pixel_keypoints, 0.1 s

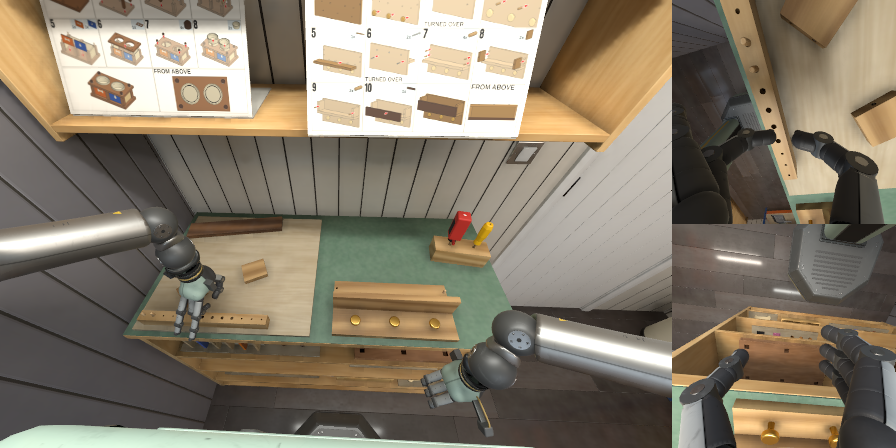R 288 422 624, 0 69 73, -99 11 -11, 83, tips 0 -51 145, 23 50 147, 0 49 147, -23 50 147. L -363 230 717, 0 72 69, 33 -65 68, 16, tips 0 18 129, 23 -102 129, 0 -16 130, -23 -101 131. Base. Head 2 47. Camera 1645, 0 -68 -73

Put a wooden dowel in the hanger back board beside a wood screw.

R629729500630739501591750499t500500500i500500500m500500500r500500500 L344590487366614495358634484t500500500i500500500m500501500r500498498 B500500500 E499500
